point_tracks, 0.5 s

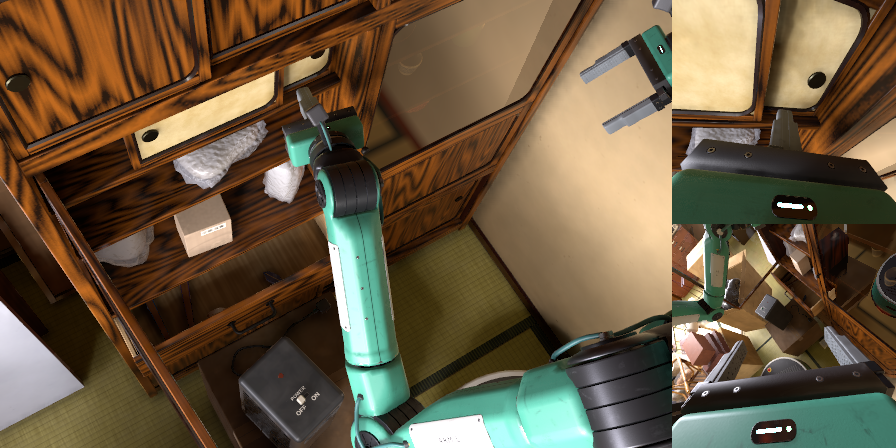R 403 -190 1160, -76 47 45, -7 -74 66, 110. L -48 -197 1185, -31 -71 63, 95 -29 15, 0. Camera 1581, 9 -40 -91
0: (675.6, 53.4, 1.106)
1: (612.9, 126.3, 1.117)
2: (587.4, 71.9, 1.203)
10: (327.6, 146.2, 1.110)
11: (309.9, 94.5, 1.187)
12: (297.7, 97.9, 1.184)

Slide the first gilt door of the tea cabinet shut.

0: (675.9, 53.7, 1.106)
1: (613.2, 126.6, 1.116)
2: (587.6, 72.1, 1.202)
10: (325.8, 142.6, 1.114)
11: (308.3, 91.3, 1.191)
12: (296.0, 94.7, 1.188)
